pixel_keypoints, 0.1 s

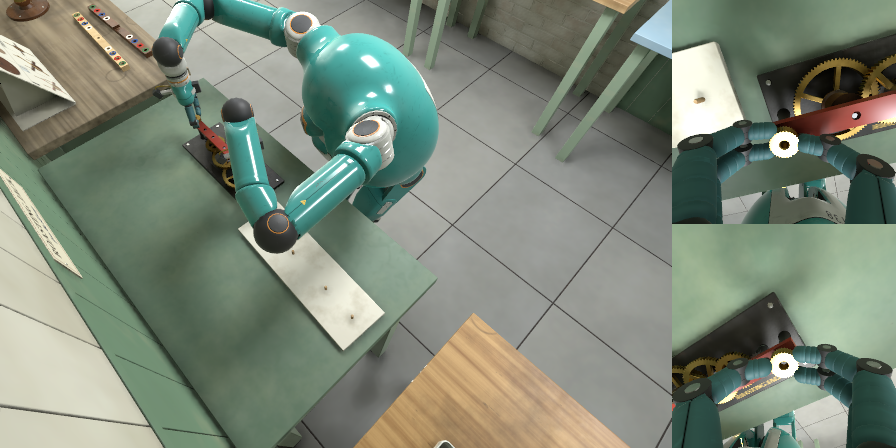R -432 -321 1200, 1 52 86, -27 -82 50, 20, tips 0 -20 128, 12 16 130, -12 17 130. L -228 -135 1095, -1 50 86, -42 -78 45, 19, tips 0 20 129, 12 -15 130, -12 -16 130. Base. Camera 956, 0 -51 -86

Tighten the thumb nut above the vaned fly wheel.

R348297500360348504363339498t500504498i500497498m500497498 L411385502419423499419433504t500494498i500505498m500505499 B500500500
